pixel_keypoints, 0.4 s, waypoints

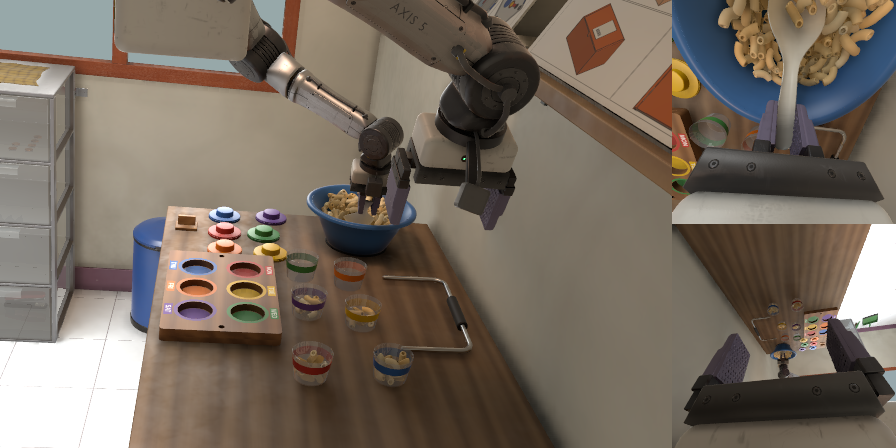R 113 -17 858, -18 74 65, -98 -6 -20, 94. L 69 -40 1764, -14 79 59, 99 11 9, 18. Base. Camera 775, 13 -91 -39

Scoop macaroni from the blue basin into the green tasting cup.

R635335501653479499553470501 L543381481538451483529450484 B500500500
